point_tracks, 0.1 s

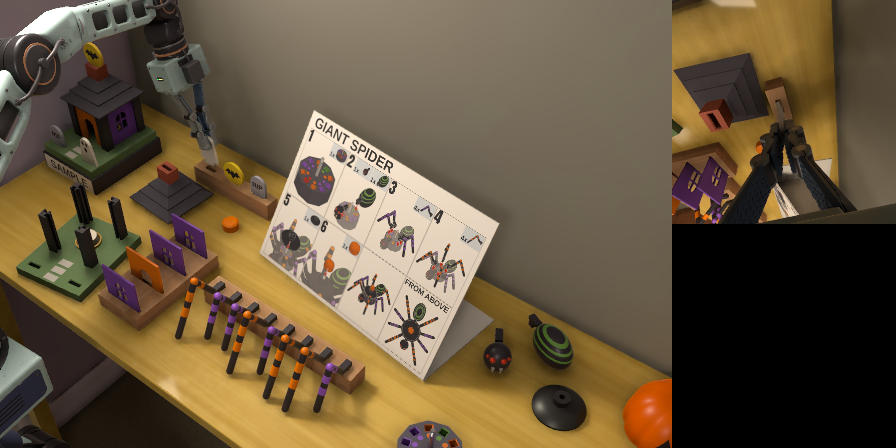R -258 -169 1676, 27 83 49, 62 -54 58, 4. Base. Camera 1131, 0 -73 -68
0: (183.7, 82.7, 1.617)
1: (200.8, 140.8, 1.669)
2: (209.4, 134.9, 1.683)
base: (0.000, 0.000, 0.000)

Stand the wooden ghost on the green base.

0: (179.1, 67.2, 1.587)
1: (197.4, 126.3, 1.639)
2: (204.6, 121.5, 1.651)
